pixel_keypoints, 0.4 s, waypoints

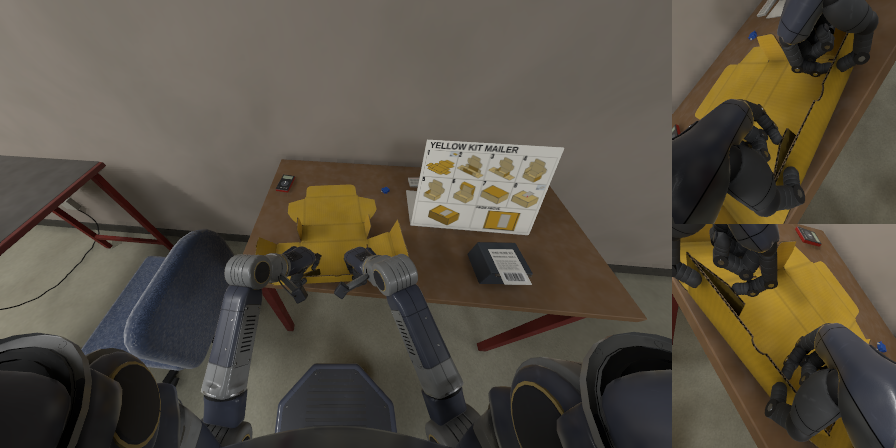R 53 151 661, 0 62 79, -42 -71 56, 0, tips 22 33 106, 20 52 106, 7 45 62, -10 43 56, -22 42 51. L -80 150 655, 7 61 79, -58 67 -47, 17, tips 19 -25 109, 17 -71 109, 6 -44 67, -10 -41 59, -22 -41 53. Base. Head 0 52. Camera 665, 0 -62 -78

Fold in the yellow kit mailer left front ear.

R522532456522573457514559467t497491501i498511501m500498507r500499504l501498505 L456513449456554465473536468t495515505i498484510m500500506r500501506l501502505 B500500500
